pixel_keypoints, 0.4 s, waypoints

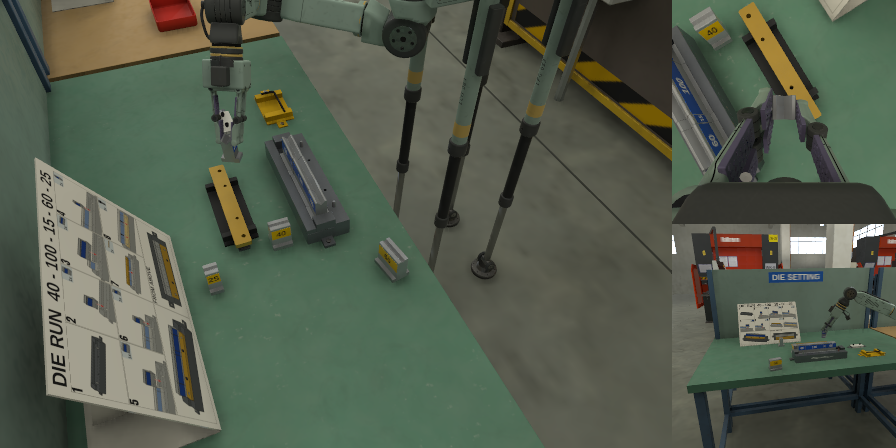R -220 -182 1089, -4 95 31, -99 -9 14, 23. Base. Camera 824, 0 -66 -75

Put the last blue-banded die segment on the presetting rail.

R422244535446326543431332533 B500500500
